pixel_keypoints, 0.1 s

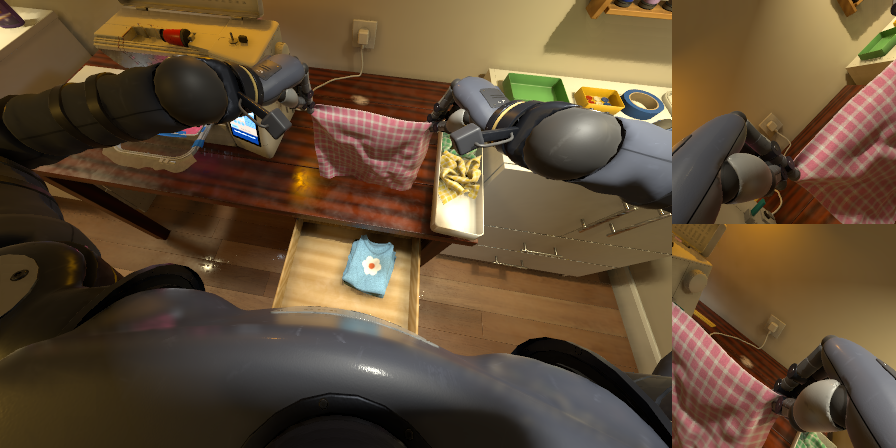R 184 -187 432, -20 0 98, -10 -99 -2, 0, tips 14 44 124, 22 51 126, 4 48 125, -12 47 121, -28 49 109. L -58 -227 450, 24 5 97, -50 86 8, 0, tips 12 -56 121, 22 -48 125, 2 -48 126, -12 -47 122, -28 -49 110. Base. Camera 801, 0 -42 -91

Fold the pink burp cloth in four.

R650295501597358501596343501t506536479i496476488m501490495r500500500l500500500 L440259500467332500472319500t507474484i497520489m503512492r500500500l500500500 B500500500
